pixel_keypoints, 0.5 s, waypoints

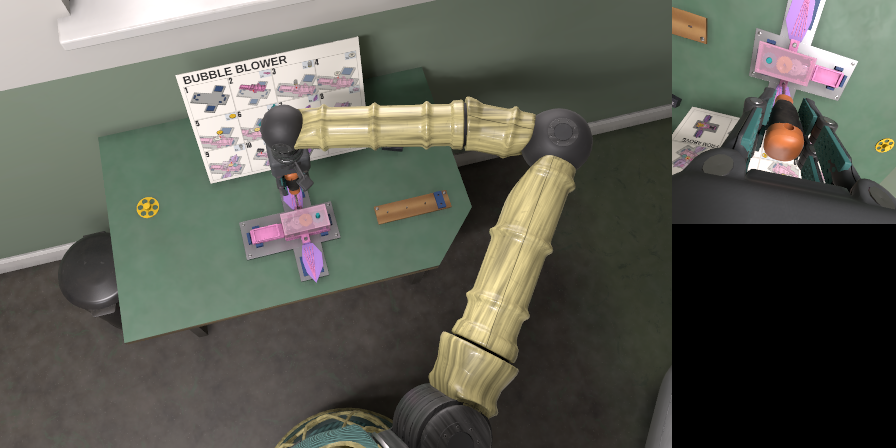R -95 -96 1316, 0 34 94, -97 22 -8, 30. Base. Camera 2141, 0 -35 -94

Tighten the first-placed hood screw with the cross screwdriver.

R455398503464443497452425508 B500500500
